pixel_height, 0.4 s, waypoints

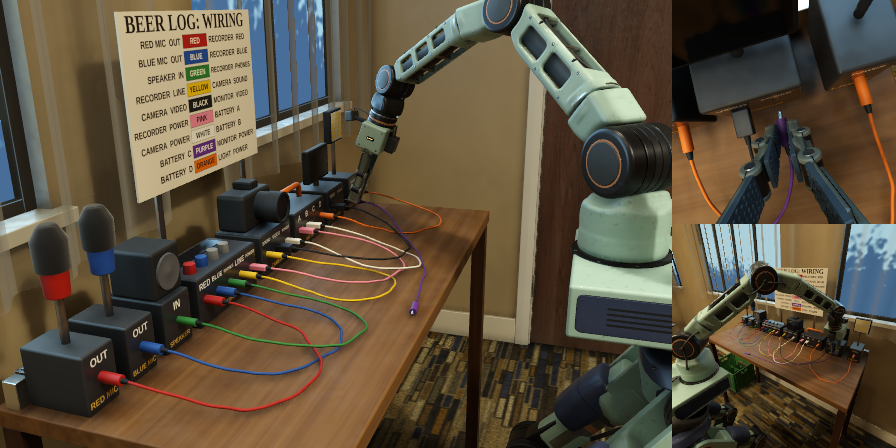R 36 414 1542, -32 94 13, 37 0 93, 11. Base. Camera 480, -1 30 95, 100 3 0

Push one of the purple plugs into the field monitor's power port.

R352193064500499499489
